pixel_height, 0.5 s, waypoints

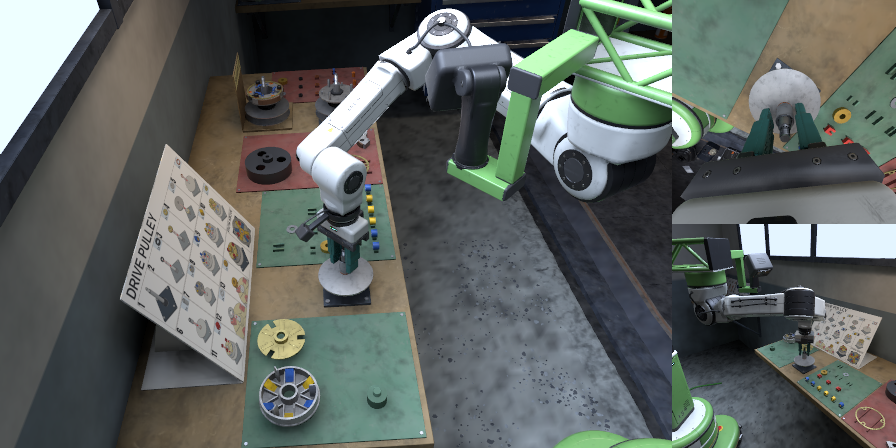R -17 826 778, 0 100 -1, -74 0 67, 33. Base. Camera 914, -3 68 73, 100 4 0

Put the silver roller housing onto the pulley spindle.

R340246137500499500500 B500500500
